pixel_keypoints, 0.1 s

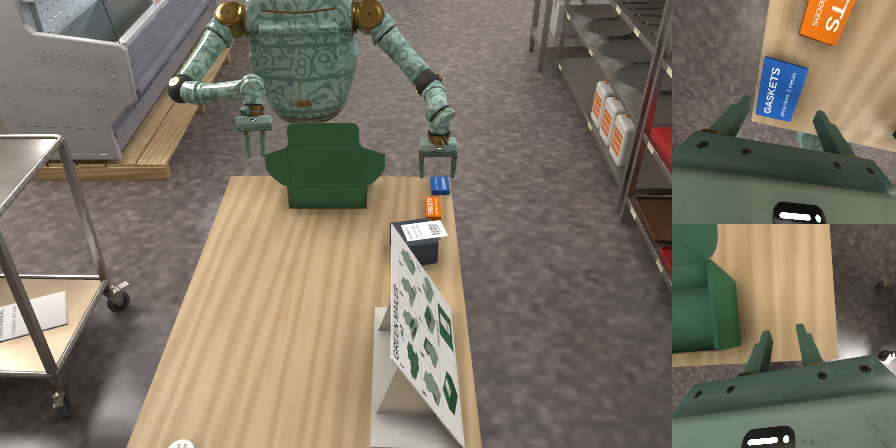R -259 -227 2153, 4 99 10, -100 5 -3, 34. L 325 -162 2145, 4 82 58, -100 1 6, 88. Base. Camera 1176, -4 -81 -58

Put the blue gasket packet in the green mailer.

R417338500 L602378500584428500617427500 B500500500
